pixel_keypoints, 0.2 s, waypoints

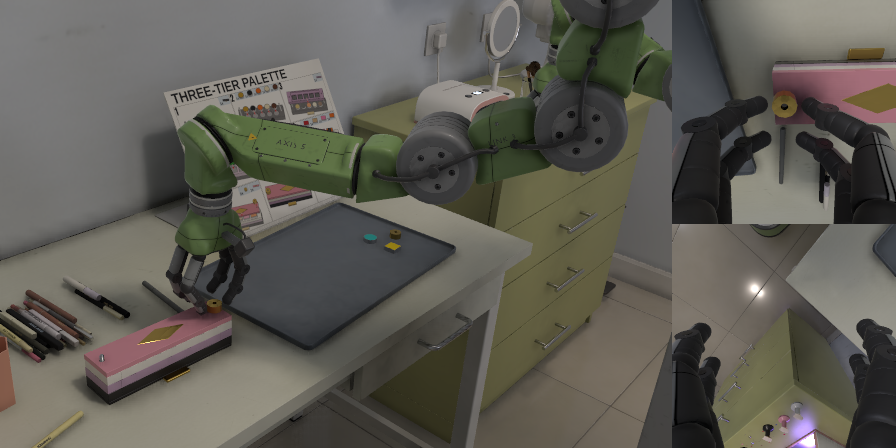R 410 -163 1507, -7 90 44, -100 -5 -4, 126, tips 18 -74 147, 18 74 147, -18 74 147, -18 -74 147. L -192 106 1170, -11 87 48, -72 27 -64, 30, tips 19 23 147, 18 -23 147, -18 -20 146, -18 20 146. Base. Camera 695, 6 -90 -44

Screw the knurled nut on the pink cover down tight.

R721282500747376500673370500 L372503497361618491375596498t500500500i500500499m500498500r500501500 B500500500
